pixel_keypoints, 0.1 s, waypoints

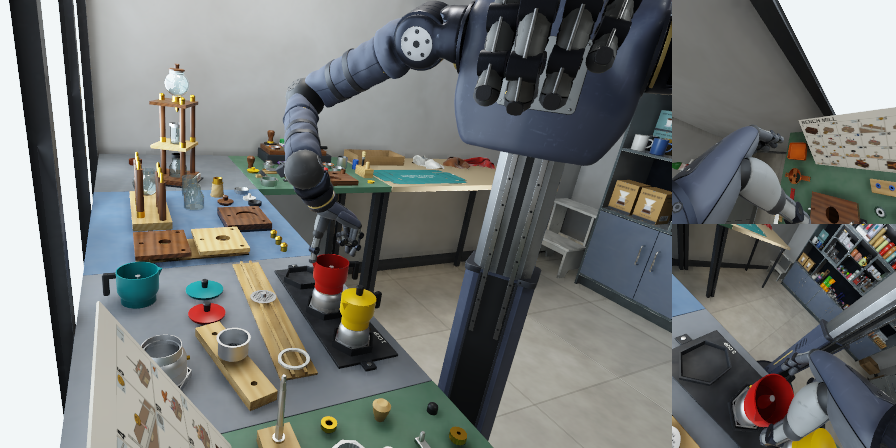R -7 63 958, -11 93 34, 79 -12 60, 86, tips 15 -4 125, 24 97 126, 6 97 125, -10 40 66, -21 39 59. L 117 -90 285, -11 93 35, 49 -25 83, 96, tips 15 12 123, 21 -106 124, 4 -106 125, -13 -107 122, -28 -104 102. Base. Camera 538, 11 -93 -35

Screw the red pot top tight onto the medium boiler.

R502463500480553487512532511t500500500m500501500r500500499l500500499 L733074500 B500500500
